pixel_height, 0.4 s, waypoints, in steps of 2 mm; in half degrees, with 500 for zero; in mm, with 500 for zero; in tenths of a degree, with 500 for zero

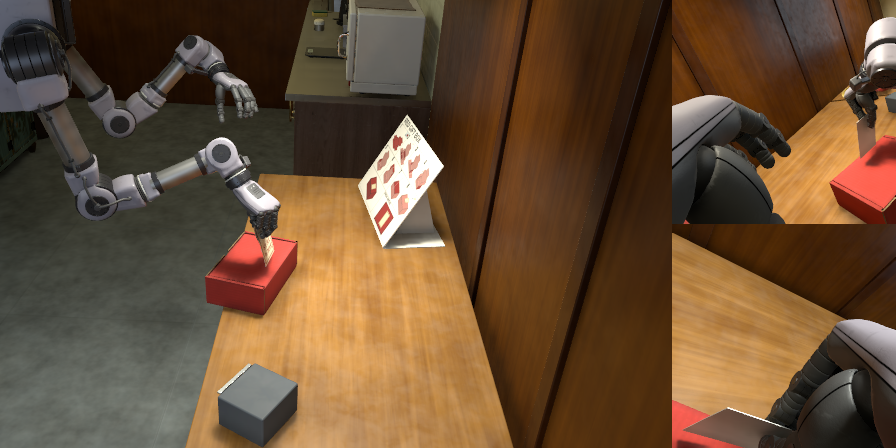R -131 801 1380, 5 100 -2, 89 -5 -44, 0, tips 15 27 123, 20 40 122, 5 42 123, -12 43 57, -28 40 51. L -267 645 1769, 13 88 -46, -72 40 57, 78, tips 15 0 125, 25 -93 125, 5 -93 125, -15 -93 122, -38 -93 107. Base. Camera 1763, 2 49 87, 100 -5 0

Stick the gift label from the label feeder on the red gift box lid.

R263238481500505500506t500496501i500504501m500502501r500499502l500499502 L231115559500500500499t500500500m500500500r500500500l500500500 B500506518
